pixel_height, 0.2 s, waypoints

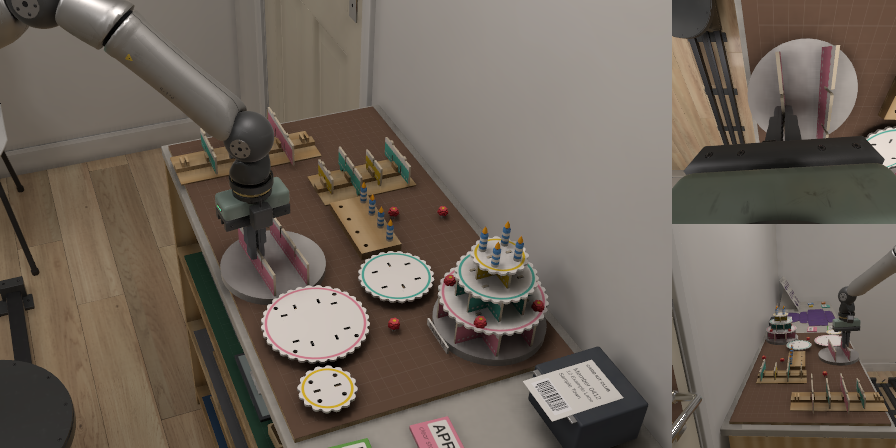R -125 940 1126, 0 100 0, 90 0 45, 3. Base. Camera 1004, 1 62 79, 100 -1 0

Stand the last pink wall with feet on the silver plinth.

R255250062500500501497 B500500500
